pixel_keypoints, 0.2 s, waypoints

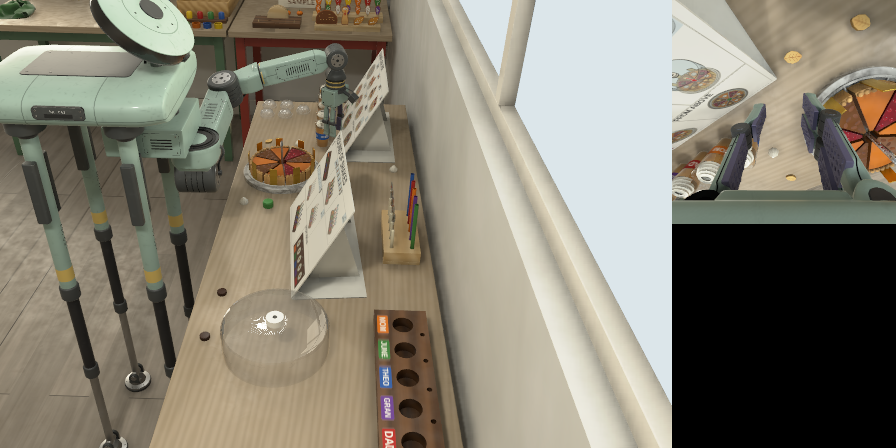R -5 -325 2084, -2 82 57, -57 46 -68, 43. Base. Camera 1045, 2 -82 -57

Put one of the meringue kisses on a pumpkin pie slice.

R500310496 B500500500
